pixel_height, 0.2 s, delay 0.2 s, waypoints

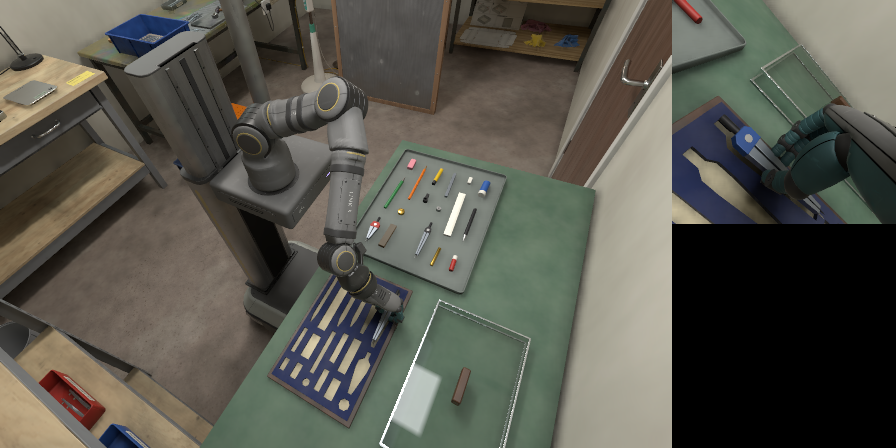R 40 765 324, 0 100 1, 88 0 -48, 14, tips 12 24 104, 17 52 105, 3 51 105. Base. Camera 799, -8 79 61, 99 11 0

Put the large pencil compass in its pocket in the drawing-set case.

R387312029500500501486t501505499i500497499m500498499 B500500500
